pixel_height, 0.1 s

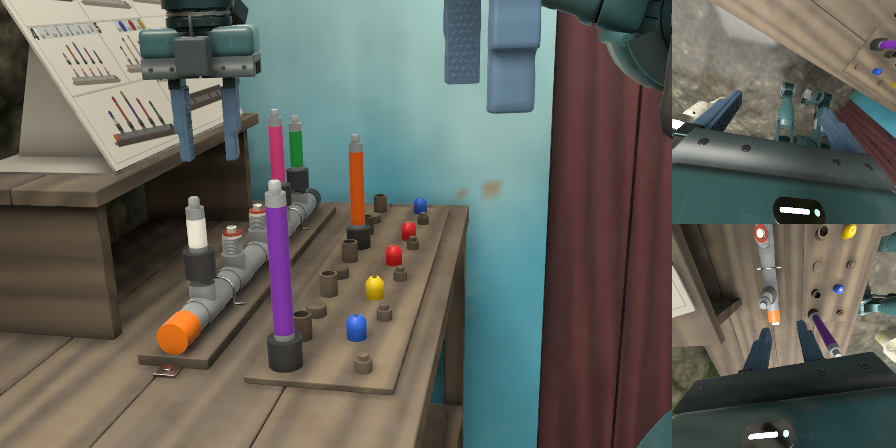R -136 146 760, 0 100 0, 100 0 -6, 36. L 77 43 407, 0 100 0, -2 0 100, 110. Base. Camera 365, -1 29 96, 100 4 0

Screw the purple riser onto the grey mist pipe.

R225134236500484499500 L482072321 B500500500
